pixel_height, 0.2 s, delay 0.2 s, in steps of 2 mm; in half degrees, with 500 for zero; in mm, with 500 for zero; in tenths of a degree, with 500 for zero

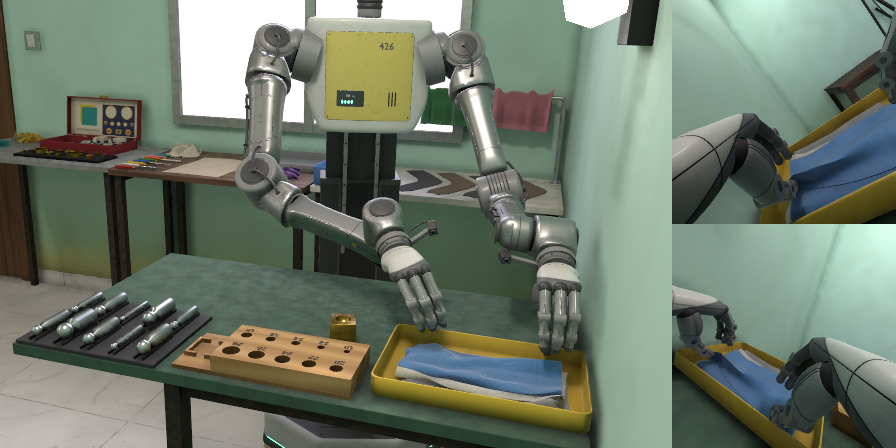R 179 461 1020, 35 84 -41, -5 -42 -91, 31, tips 15 27 134, 25 74 135, 6 74 135, -11 74 131. L 347 461 939, -11 85 -51, 18 53 83, 31, tips 15 -27 134, 25 -74 136, 7 -74 135, -11 -74 131. Base. Camera 1303, 1 28 96, 100 -2 0

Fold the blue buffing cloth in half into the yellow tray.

R432297436500500500500t500499500i500500499m500500500r500500500 L546320435t500500500i500500500m500500500r500500500 B500500500
